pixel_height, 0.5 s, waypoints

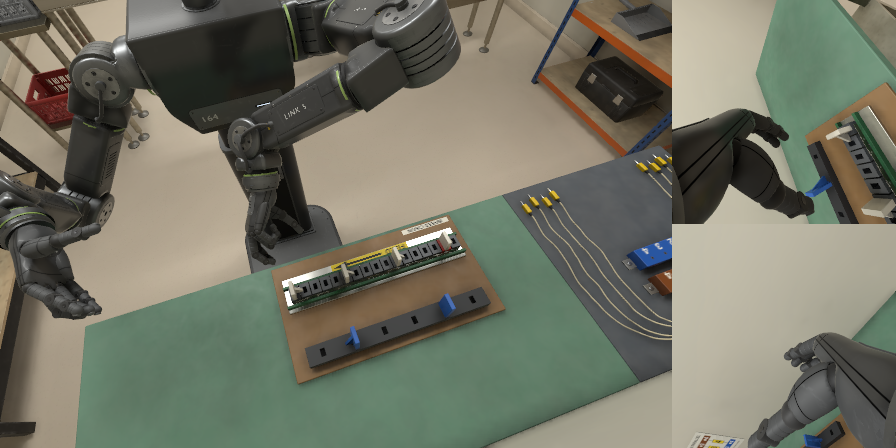R -330 354 156, 99 -9 -6, -3 32 -95, 81, tips 13 -10 103, 18 89 104, 3 90 105, -11 90 102, -24 88 86. L -130 549 285, 57 75 -34, 67 -18 72, 66, tips 12 0 105, 20 -79 106, 6 -79 105, -9 -34 56, -18 -33 50. Base. Camera 751, -5 86 51, 100 5 0

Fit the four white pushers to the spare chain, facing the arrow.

done
